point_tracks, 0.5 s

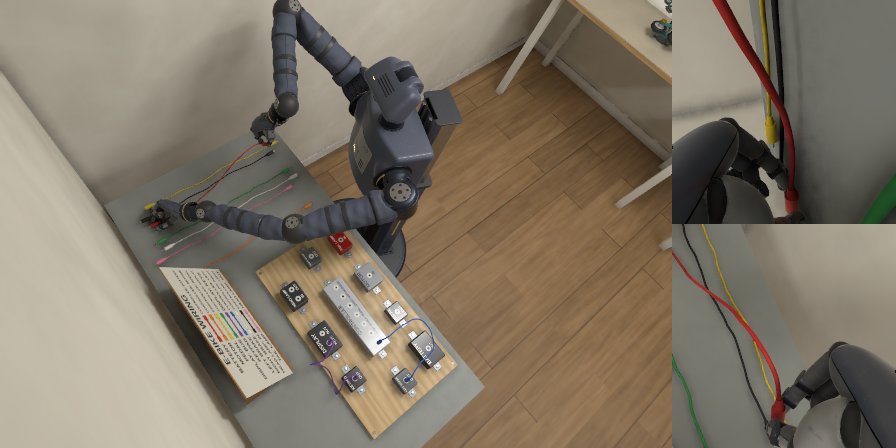R -237 -277 1522, 7 48 87, -95 -24 21, 0, tips 16 42 123, 15 63 128, 7 45 63, -10 43 56, -21 38 54. L -618 -3 1526, -76 61 22, 55 79 -28, 10, tips 14 -29 124, 15 -65 125, 6 -43 74, -10 -40 66, -22 -39 59. Base. Camera 1448, 12 -43 -89
0: (257.9, 118.3, 1.417)
1: (268.5, 142.8, 1.520)
2: (263.2, 141.6, 1.524)
3: (0.016, 0.042, 0.123)
4: (0.015, 0.063, 0.128)
5: (0.007, 0.045, 0.063)
6: (-0.010, 0.043, 0.056)
7: (-0.021, 0.038, 0.054)
10: (178.9, 200.5, 1.499)
11: (157.0, 225.7, 1.521)
12: (153.2, 218.8, 1.530)
13: (0.014, -0.029, 0.124)
14: (0.015, -0.065, 0.125)
15: (0.006, -0.043, 0.074)
16: (-0.010, -0.040, 0.066)
17: (-0.022, -0.039, 0.059)
base: (0.000, 0.000, 0.000)

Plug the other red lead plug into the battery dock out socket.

0: (257.8, 118.3, 1.417)
1: (268.4, 142.9, 1.520)
2: (263.1, 141.7, 1.524)
3: (0.019, 0.063, 0.112)
4: (0.018, 0.041, 0.120)
6: (-0.010, 0.042, 0.057)
7: (-0.021, 0.038, 0.055)
10: (178.9, 200.8, 1.500)
11: (156.4, 224.9, 1.524)
12: (153.9, 220.3, 1.529)
13: (0.017, -0.050, 0.118)
14: (0.018, -0.043, 0.118)
15: (0.006, -0.043, 0.071)
16: (-0.010, -0.040, 0.063)
17: (-0.021, -0.039, 0.056)
